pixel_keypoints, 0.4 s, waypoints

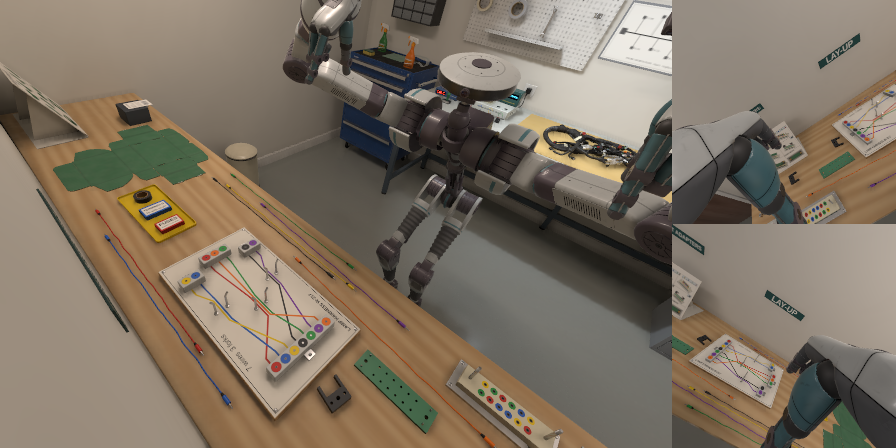R -21 -380 757, -11 73 67, -68 44 -59, 81, tips 21 -13 152, 21 121 155, 8 55 93. L 414 -49 429, -12 74 66, 69 -42 59, 81, tips 21 13 152, 21 -121 155, 8 -55 93. Base. Camera 777, 11 -73 -67

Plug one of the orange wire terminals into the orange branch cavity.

R508243493512318486490327502t500517501i500488499m500500500 L847372533788483486770502527t500483501i500512499m500500500 B500500500
